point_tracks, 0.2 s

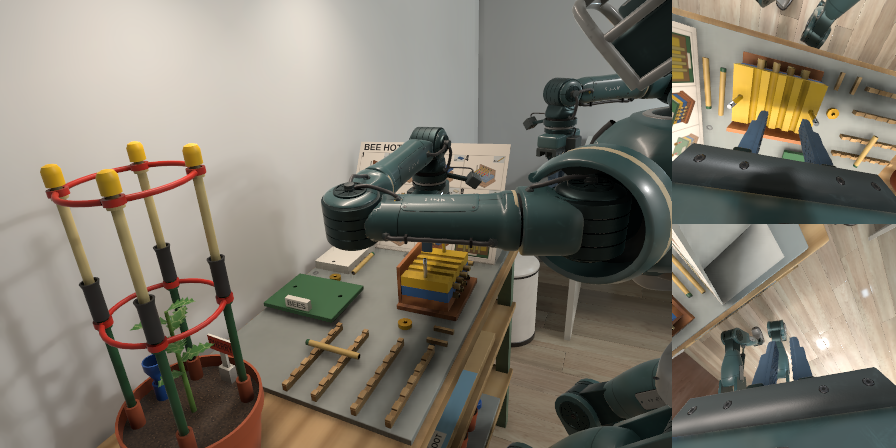R 523 -99 1100, 10 93 36, 77 -30 57, 18. L 201 36 971, 10 92 37, -50 37 -79, 44. Base. Camera 566, -11 -92 -37
0: (558.3, 131.1, 1.056)
1: (550.5, 183.4, 1.089)
2: (558.3, 179.4, 1.110)
10: (428.9, 185.6, 0.926)
11: (425.4, 246.2, 0.946)
12: (435.5, 233.9, 0.996)
base: (0.000, 0.000, 0.000)

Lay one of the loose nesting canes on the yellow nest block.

0: (558.2, 131.1, 1.056)
1: (550.5, 183.4, 1.089)
2: (558.3, 179.4, 1.110)
10: (414.4, 187.3, 0.895)
11: (411.4, 248.0, 0.922)
12: (419.5, 238.8, 0.959)
